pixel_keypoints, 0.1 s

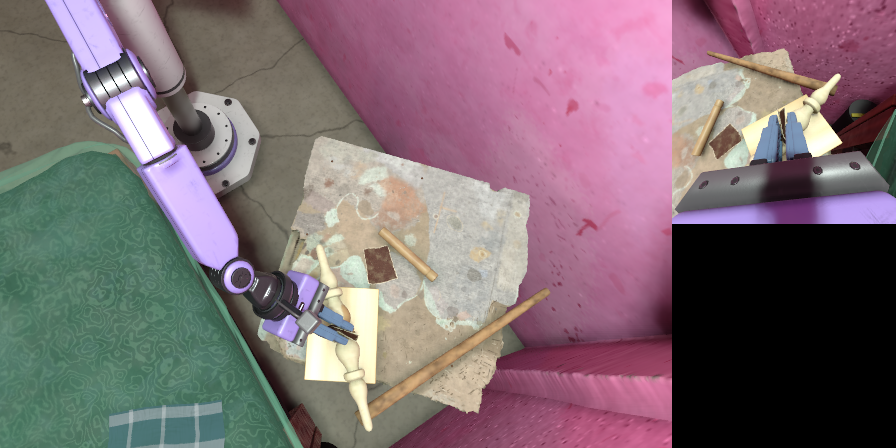R 6 168 828, 67 47 58, -41 88 -24, 12. Camera 1639, 1 -26 -97

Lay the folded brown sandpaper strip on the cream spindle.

R449614504507647503500670504
